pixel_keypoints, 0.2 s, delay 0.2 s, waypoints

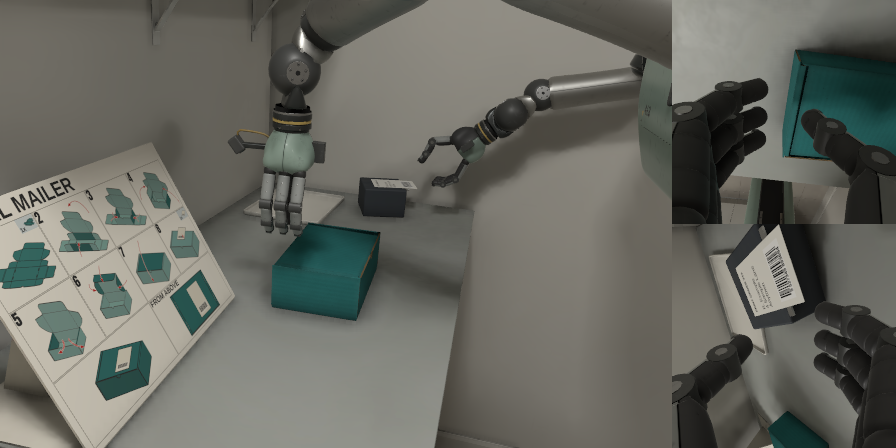R 244 -139 1475, -74 51 44, 59 81 4, 48, tips 0 -34 144, 23 32 146, 0 32 146, -23 32 146. L -79 -7 926, -8 94 35, 16 -33 93, 26, tips 0 23 145, 23 -21 147, 0 -21 146, -23 -21 146. Base. Camera 1325, 7 -94 -33

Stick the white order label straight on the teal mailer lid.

R632395525585416524602451525t500499500i500502500m500502500r500502500 L458376500457480495450492500t500500500i500500500m500500500r500500500 B500500500
